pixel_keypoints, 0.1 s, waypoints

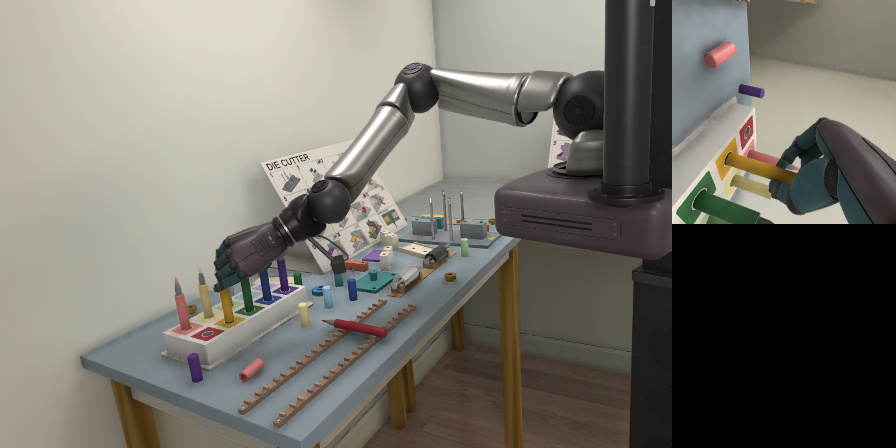R -198 106 907, -67 50 55, -48 26 -84, 4, tips 16 33 124, 16 60 125, 7 45 62, -10 43 56, -22 41 51. Base. Camera 420, -11 -96 -25

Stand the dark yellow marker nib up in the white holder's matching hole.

R428547501393590500386596505t501511497i501490497m500499501r501499500l501499501 B500500500
